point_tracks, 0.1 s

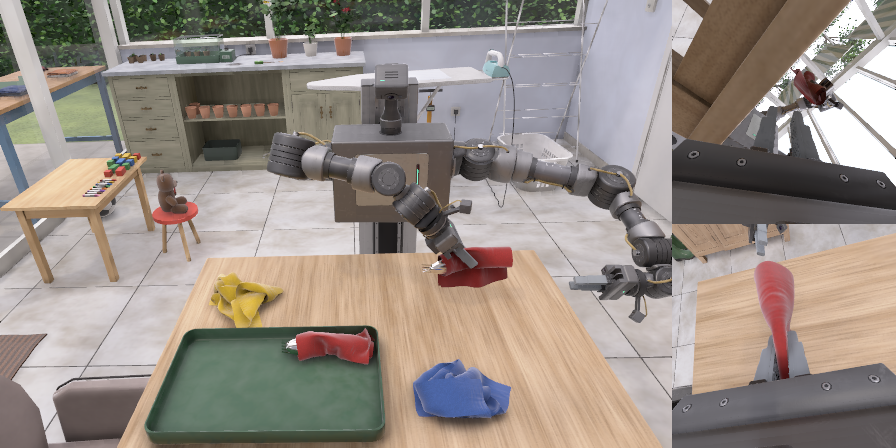R 318 85 1130, 70 62 35, 1 48 -88, 11. L 605 148 1197, -100 1 3, -3 -52 -85, 19. Base. Camera 756, -4 -88 -48
0: (437.5, 227.5, 1.088)
1: (467.4, 255.4, 1.144)
2: (470.8, 262.5, 1.117)
10: (624.6, 282.1, 1.193)
11: (579.2, 278.9, 1.180)
12: (573.0, 285.3, 1.213)
base: (0.000, 0.000, 0.000)

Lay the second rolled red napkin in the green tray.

0: (420.0, 229.1, 1.079)
1: (450.9, 257.8, 1.133)
2: (453.8, 264.5, 1.107)
10: (624.6, 282.2, 1.193)
11: (579.1, 279.0, 1.180)
12: (572.9, 285.4, 1.213)
